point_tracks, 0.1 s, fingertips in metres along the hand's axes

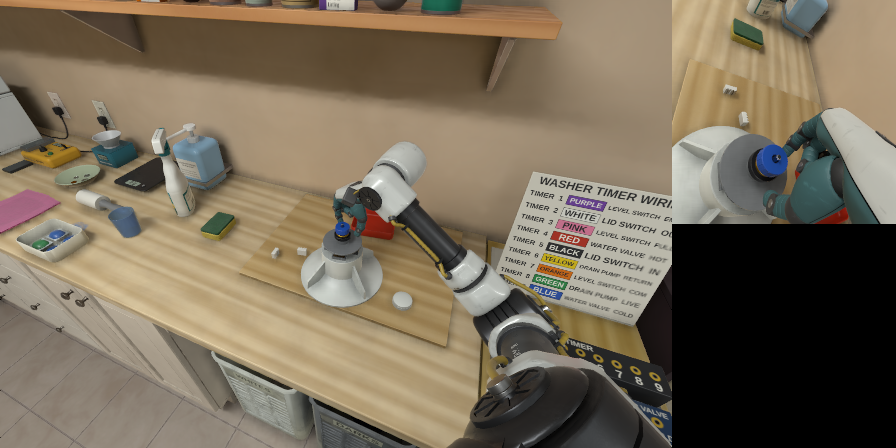R 31 4 702, 0 76 65, -66 -49 57, 24, tips 14 21 124, 15 77 126, 7 44 73, -10 40 64, -22 39 56. Base. Head -35 40. Camera 1537, 0 -76 -65
0: (350.3, 181.3, 0.624)
1: (355.0, 229.7, 0.689)
2: (342.0, 220.3, 0.715)
3 thumb: (0.014, 0.021, 0.124)
4 index: (0.015, 0.077, 0.126)
5 middle: (0.007, 0.044, 0.073)
6 ring: (-0.010, 0.040, 0.064)
7 little: (-0.022, 0.039, 0.056)
base: (0.000, 0.000, 0.000)
head: (-0.611, 0.697)

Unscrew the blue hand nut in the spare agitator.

0: (344.3, 186.8, 0.609)
1: (349.3, 235.7, 0.675)
2: (336.8, 226.2, 0.699)
3 thumb: (0.015, 0.021, 0.124)
4 index: (0.015, 0.073, 0.125)
6 ring: (-0.010, 0.041, 0.065)
7 little: (-0.022, 0.039, 0.058)
